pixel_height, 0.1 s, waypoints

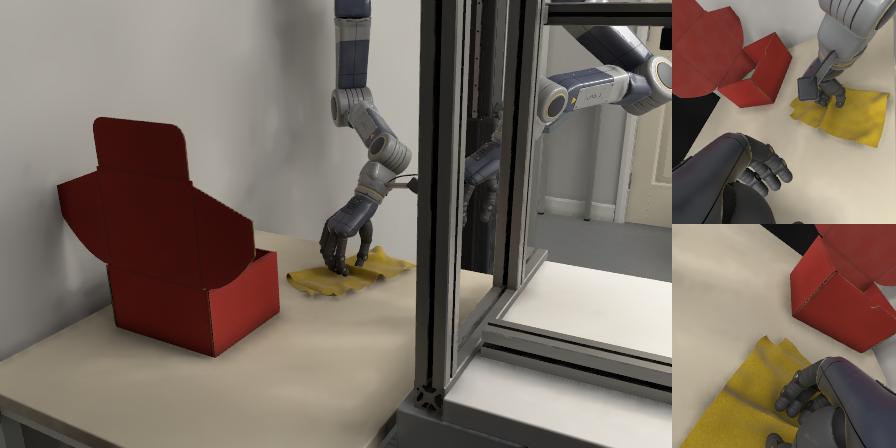R 17 534 1229, -2 100 -2, -77 -2 -64, 23, tips 15 30 122, 21 68 124, 4 70 124, -12 68 122, -28 70 109. L 230 406 1150, 0 100 0, 98 0 20, 39, tips 14 -20 124, 21 -74 125, 4 -74 125, -13 -74 122, -28 -77 109. Base. Camera 549, -1 34 94, 100 3 0

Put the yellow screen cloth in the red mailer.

R351266013501500500495t500502500i500498500m500497500r500497500l500497500 L469215142499500501499t500500500i500500500m500500500r500500500l500500500 B500500500
